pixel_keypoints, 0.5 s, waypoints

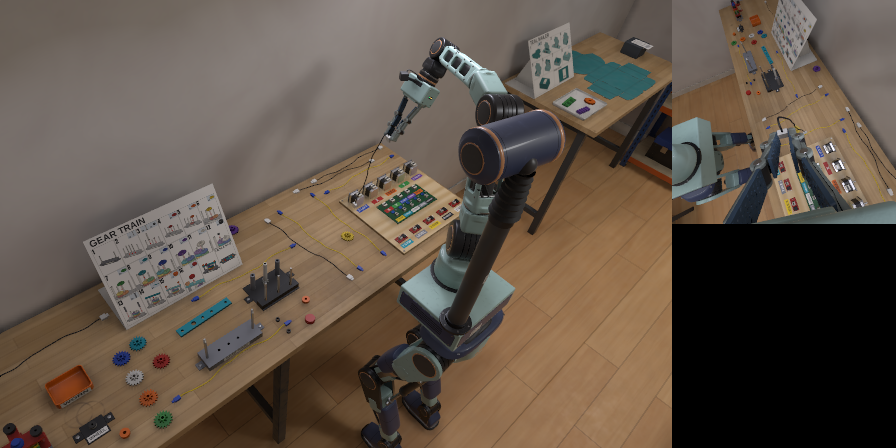R 179 -286 1626, -50 78 37, -56 -62 54, 16. Base. Camera 1384, 9 -70 -71

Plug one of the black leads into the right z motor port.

R578311500558363502554359497 B500500500
